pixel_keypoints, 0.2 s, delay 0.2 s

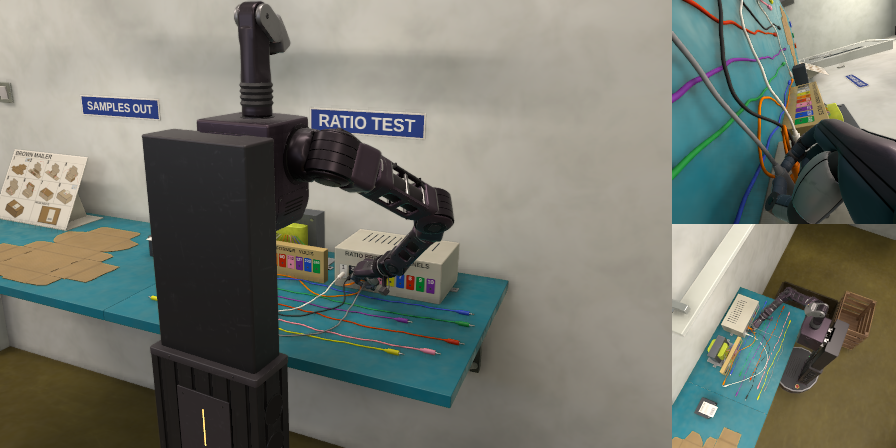R 83 181 1743, 5 61 79, -89 -33 32, 2, tips 15 28 90, 15 48 92, 6 38 52, -9 36 47, -18 35 43. Base. Camera 724, 0 -95 -30

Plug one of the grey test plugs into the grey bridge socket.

R528556505531591506527588504t500506497i501494497m500500500r500500500l501499500
